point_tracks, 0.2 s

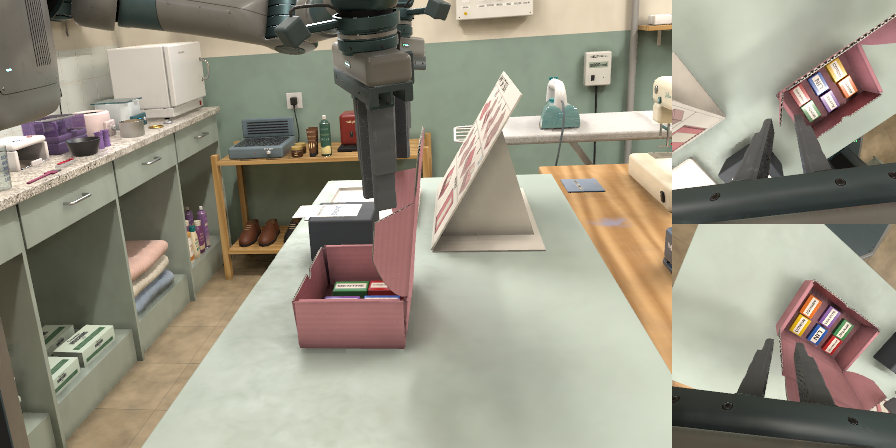R 50 -36 797, 9 91 41, -28 -37 89, 30. L 88 -108 1028, 5 99 16, -56 16 -81, 30. Base. Camera 406, -7 -95 -29
0: (370.4, 89.0, 0.748)
1: (385.5, 199.0, 0.775)
2: (370.9, 184.8, 0.819)
10: (390.8, 67.9, 1.009)
11: (385.4, 151.6, 1.008)
12: (402.0, 149.0, 1.048)
base: (0.000, 0.000, 0.000)

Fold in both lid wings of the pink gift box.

0: (376.3, 106.7, 0.704)
1: (400.3, 212.7, 0.756)
2: (371.8, 195.3, 0.790)
10: (400.5, 73.6, 1.057)
11: (389.6, 150.5, 1.038)
12: (414.0, 152.8, 1.068)
